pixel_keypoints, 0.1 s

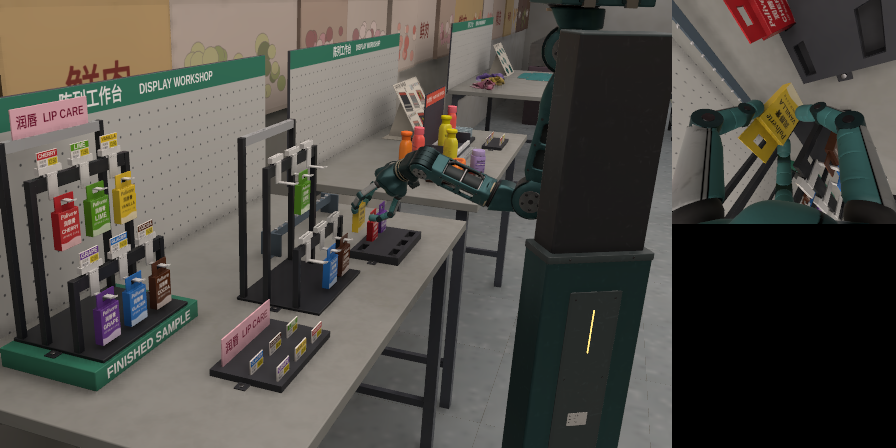R 79 -36 1881, -59 67 46, 5 60 -80, 48, tips 0 -36 152, 21 12 150, -32 19 152. Base. Camera 700, 3 -95 -32

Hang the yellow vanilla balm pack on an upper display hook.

R553413478523451476525470482t500508498i500500500m511494497 B500500500
